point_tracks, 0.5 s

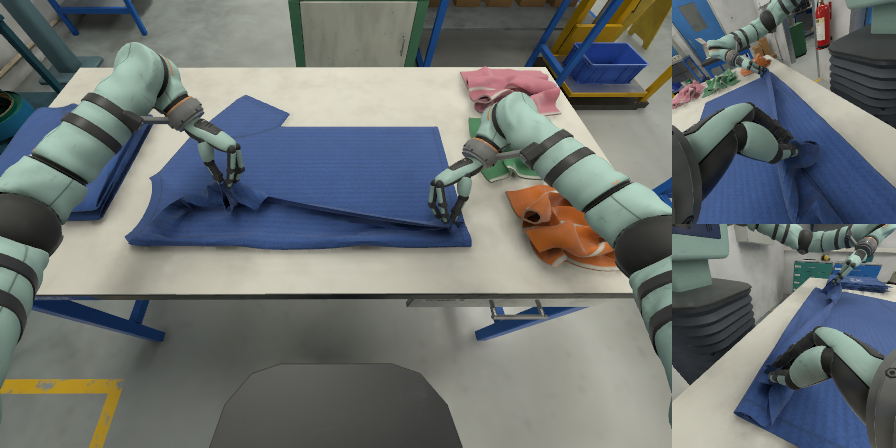R 213 -12 535, 1 96 28, -100 1 0, 0, tips 13 29 105, 18 42 106, 3 42 105. L -208 -80 531, -2 85 53, -100 -2 1, 0, tips 14 -31 105, 18 -43 106, 6 -43 105. Base. Head 0 49. Camera 1302, 0 -51 -86
0: (453.1, 152.0, 0.501)
1: (451.3, 216.5, 0.535)
2: (440.9, 216.6, 0.535)
3: (0.013, 0.029, 0.105)
4: (0.018, 0.042, 0.106)
5: (0.003, 0.042, 0.105)
10: (211.9, 114.3, 0.467)
11: (220.6, 180.6, 0.531)
12: (231.0, 180.8, 0.530)
13: (0.014, -0.031, 0.105)
14: (0.018, -0.043, 0.106)
15: (0.006, -0.043, 0.105)
base: (0.000, 0.000, 0.000)
head: (0.000, 0.851)

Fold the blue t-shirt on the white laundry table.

0: (459.8, 166.8, 0.475)
1: (458.1, 234.3, 0.505)
2: (447.1, 234.3, 0.505)
3: (0.017, 0.062, 0.089)
4: (0.015, 0.022, 0.095)
5: (0.004, 0.032, 0.100)
10: (193.4, 131.9, 0.411)
11: (204.2, 206.7, 0.465)
12: (216.2, 206.7, 0.465)
13: (0.017, -0.064, 0.088)
14: (0.016, -0.023, 0.095)
15: (0.004, -0.033, 0.100)
